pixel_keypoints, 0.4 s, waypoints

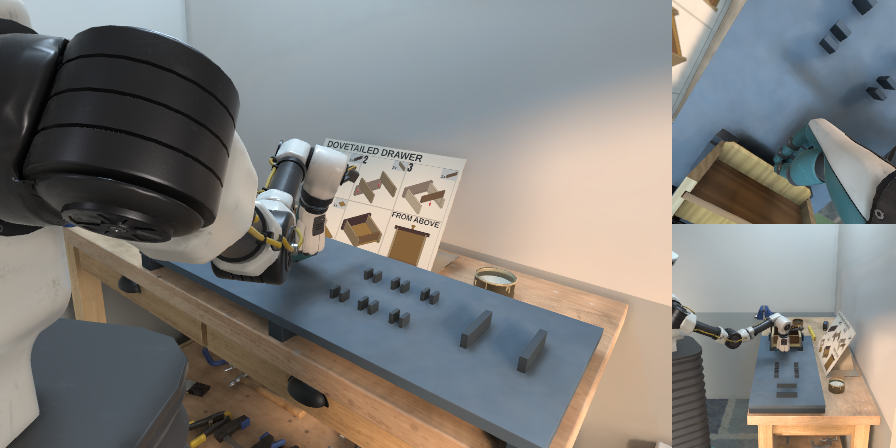R -104 46 1000, -69 29 66, 36 93 -2, 0, tips 15 41 125, 21 52 126, 4 50 126, -13 51 122, -27 53 109. Base. Camera 462, 4 -94 -32

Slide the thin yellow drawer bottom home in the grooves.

R478503513442519513445532513t501505499i500497499m500498499r500500500l500500500 B500500500
